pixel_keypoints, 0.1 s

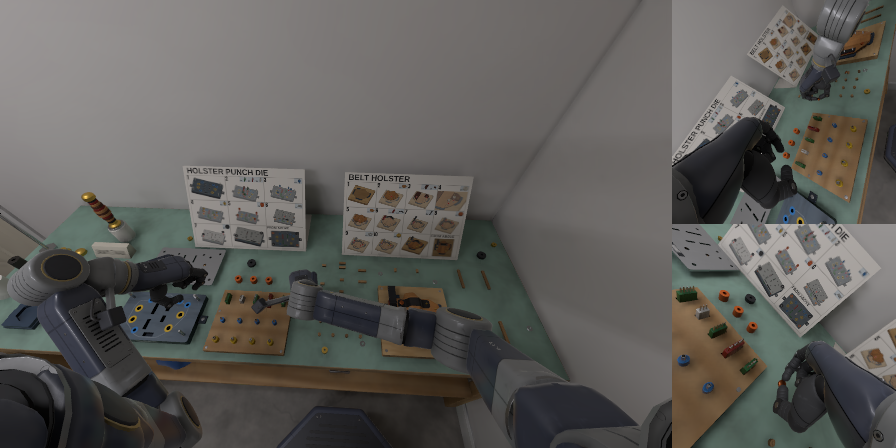R -106 216 747, 0 67 75, -23 -73 65, 1, tips 18 34 106, 18 57 108, 6 44 64, -10 42 58, -22 41 52. L -338 161 576, 0 67 75, -67 55 -50, 10, tips 17 -29 107, 18 -65 108, 6 -44 74, -10 -40 66, -22 -39 59. Base. Head 3 48. Camera 769, 0 -67 -74

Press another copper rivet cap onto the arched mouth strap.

R466576500470609504469603496t500503499i500496498m500500500r500499501l500500500 L327561500346612497361595503t500500500i500500500m500500499r500500499l500500500 E501500
